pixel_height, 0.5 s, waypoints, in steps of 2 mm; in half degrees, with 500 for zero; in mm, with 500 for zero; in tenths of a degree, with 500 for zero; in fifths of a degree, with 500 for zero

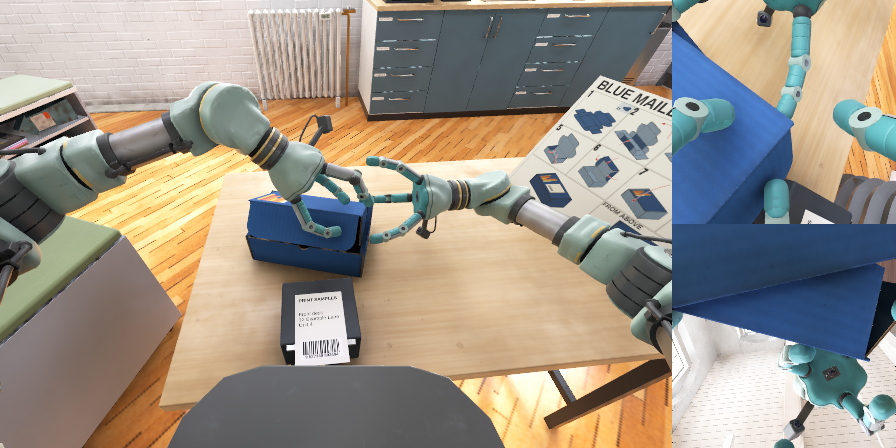R 69 374 448, -100 2 -8, 5 -63 -77, 142, tips 0 -76 148, 69 40 147, -70 40 146. L 20 343 385, 72 69 -4, 66 -71 -25, 68, tips 0 43 147, 38 -22 146, -32 -25 146. Base. Head 0 44. Camera 1283, 0 70 71, 100 0 0

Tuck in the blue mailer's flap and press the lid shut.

R370206447493500497501t500483493i500500500m500500500 L349210472503500498501t500500500i500500500m497498501 B500500500 E499500
